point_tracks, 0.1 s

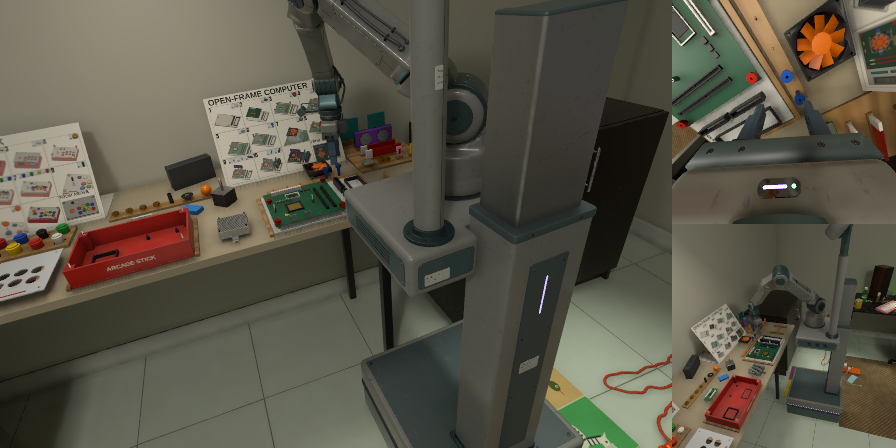R -3 -210 1215, 10 84 53, 12 -54 83, 54. Base. Camera 544, -11 -85 -52
0: (329.9, 117.3, 1.151)
1: (332.6, 160.1, 1.184)
2: (335.5, 150.7, 1.246)
base: (0.000, 0.000, 0.000)

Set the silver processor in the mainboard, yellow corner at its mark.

0: (344.8, 112.7, 1.180)
1: (349.0, 154.6, 1.212)
2: (347.4, 145.9, 1.275)
